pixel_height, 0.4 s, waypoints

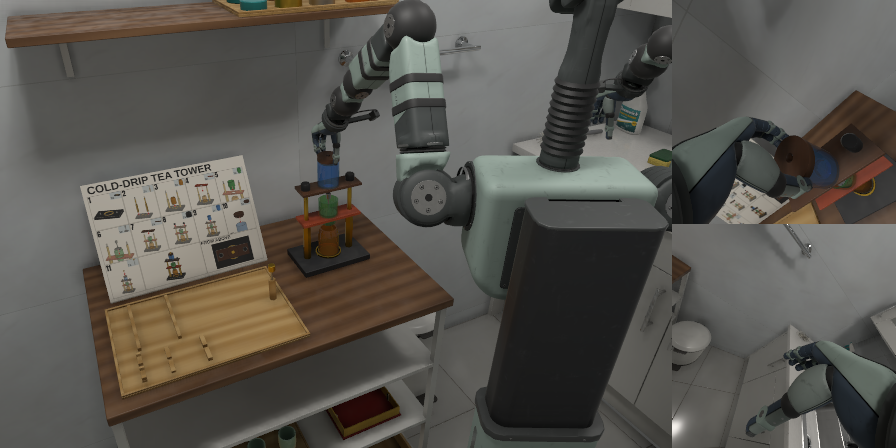R 612 451 1178, 0 100 0, 1 0 100, 81, tips 13 -10 103, 18 89 104, 3 90 105, -11 90 102. L -18 566 1266, 1 100 0, 56 0 -83, 51, tips 13 -7 105, 20 -70 105, 5 -70 105, -8 -36 47. Base. Camera 879, 0 52 85, 100 0 0

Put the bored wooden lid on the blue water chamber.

R599126428 L327155312500500500508t500505500i500495500m500495500r500501501 B500500500
